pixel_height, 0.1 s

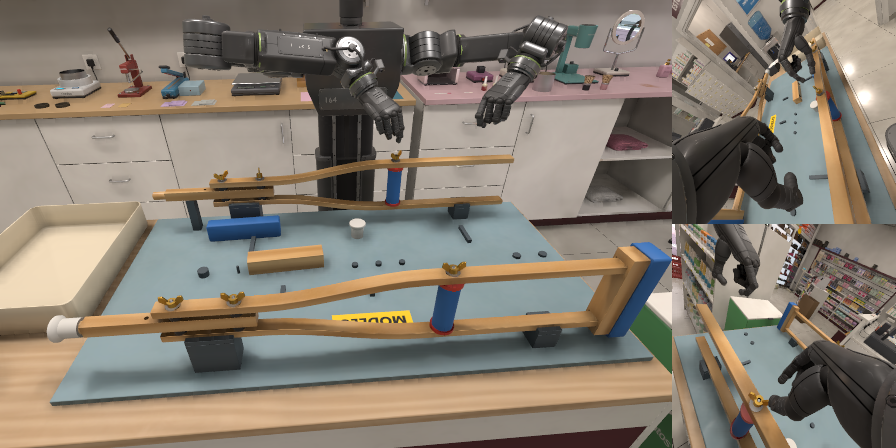R 129 310 825, 26 96 8, 54 -8 -84, 9, tips 12 24 104, 13 54 105, 6 36 63, -8 34 56, -18 33 50. L 342 287 817, -1 100 0, 83 1 56, 18, tips 14 -18 91, 14 -61 91, 5 -36 62, -8 -34 55, -18 -33 50. Base. Camera 551, -1 55 83, 100 1 0

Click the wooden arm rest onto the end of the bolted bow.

R393136241500500500501t500500500i500499500m500500500r500500500l500500500 L489126264500500500501t500501500i500499500m500500500r500500500l500500500 B500497500
